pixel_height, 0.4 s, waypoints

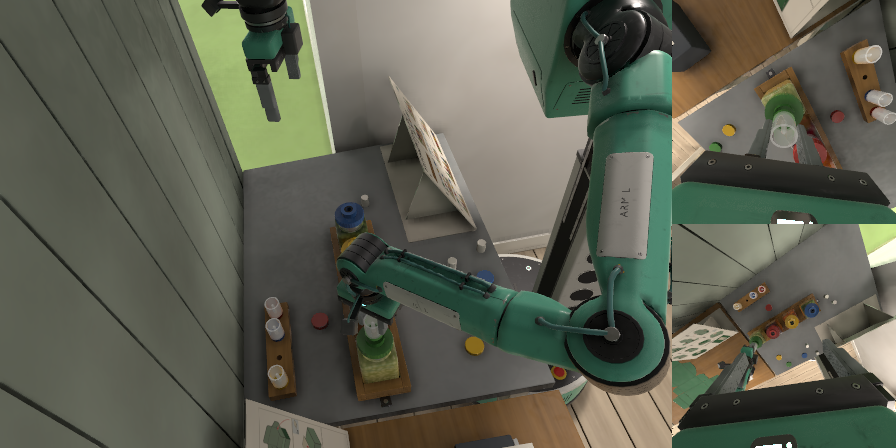R -146 449 691, 0 100 0, 23 0 97, 110. L -36 843 465, -1 100 0, -85 0 53, 35. Base. Camera 1062, -10 75 65, 99 13 0

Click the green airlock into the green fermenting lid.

R283091613 L372327200500500500465 B500500500
